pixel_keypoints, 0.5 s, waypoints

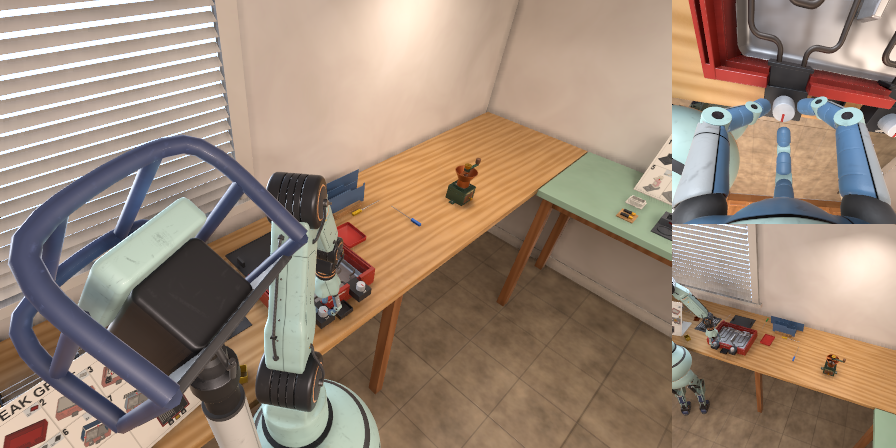R -38 254 1257, -5 76 64, 92 -21 32, 36, tips 0 -26 146, 23 13 146, -23 13 147. Base. Camera 1103, 4 -77 -64

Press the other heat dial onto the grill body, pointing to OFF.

R488581498479624500494618497t500505500i496498500m504498500 B500500500
